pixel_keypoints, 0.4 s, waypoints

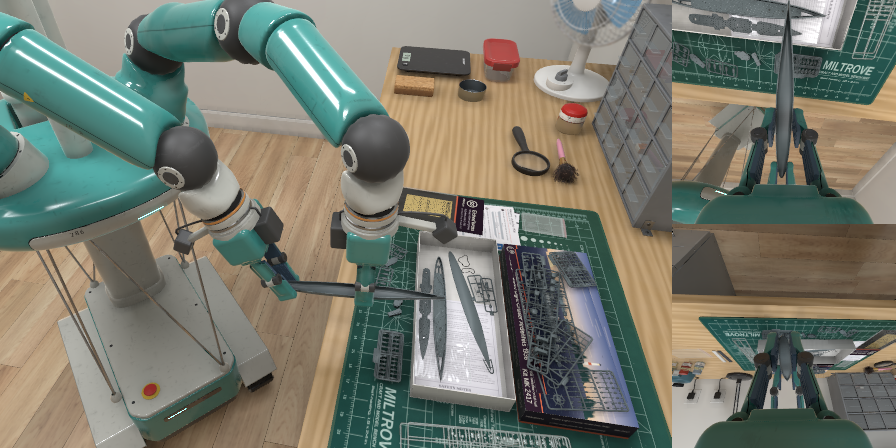R -71 85 671, 43 68 59, 10 -68 72, 14. L 40 90 661, -1 73 69, -10 68 -72, 20. Camera 1402, 0 -73 -69

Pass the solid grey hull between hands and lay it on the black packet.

R403502500446613485453563514 L531500500527606506527580495
